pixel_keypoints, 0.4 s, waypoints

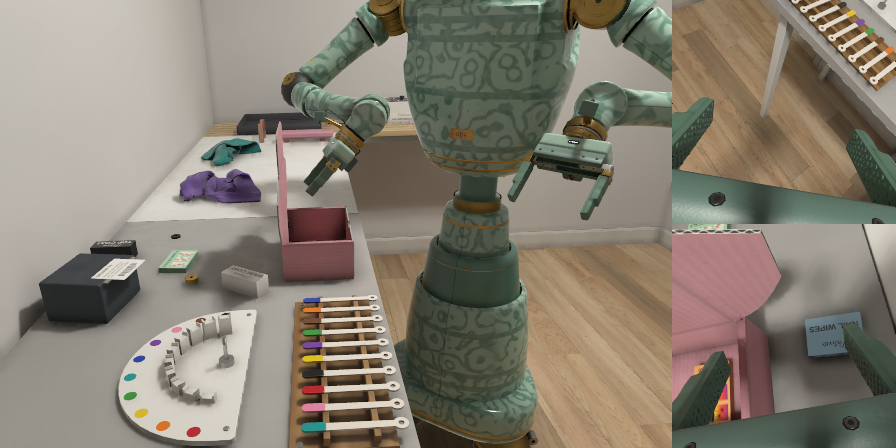R -58 -90 1173, -65 74 15, -10 -28 95, 94. L 347 -36 834, -53 81 -25, -71 -26 65, 110. Base. Camera 468, -2 -93 -37

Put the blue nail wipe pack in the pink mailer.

R506394530470456544472435538 L740381500 B500500500
